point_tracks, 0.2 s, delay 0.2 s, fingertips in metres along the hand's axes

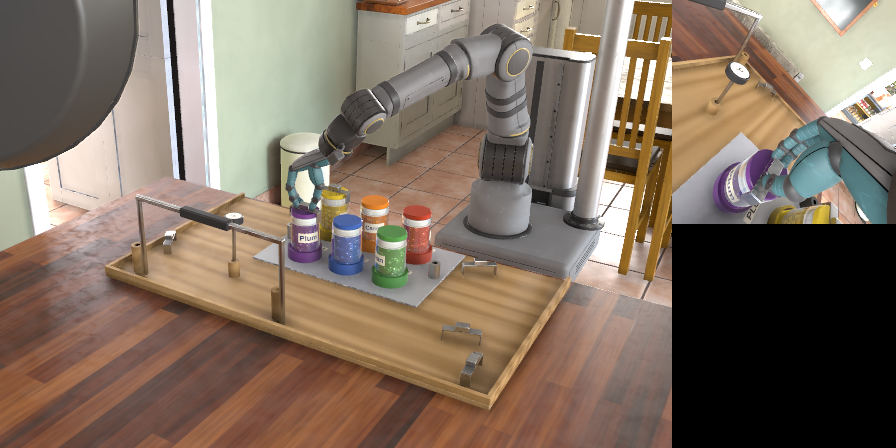R -58 -41 1460, -4 92 39, -87 -22 44, 18, tips 14 23 104, 20 54 105, 6 54 105. Base. Camera 705, 2 -91 -42
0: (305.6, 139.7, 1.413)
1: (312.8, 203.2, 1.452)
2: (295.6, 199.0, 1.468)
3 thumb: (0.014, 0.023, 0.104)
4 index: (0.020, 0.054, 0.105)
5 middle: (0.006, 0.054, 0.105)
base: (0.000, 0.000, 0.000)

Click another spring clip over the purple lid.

0: (305.2, 136.0, 1.409)
1: (309.7, 198.8, 1.452)
2: (299.1, 196.2, 1.462)
3 thumb: (0.015, 0.040, 0.099)
4 index: (0.019, 0.045, 0.103)
5 middle: (0.005, 0.048, 0.102)
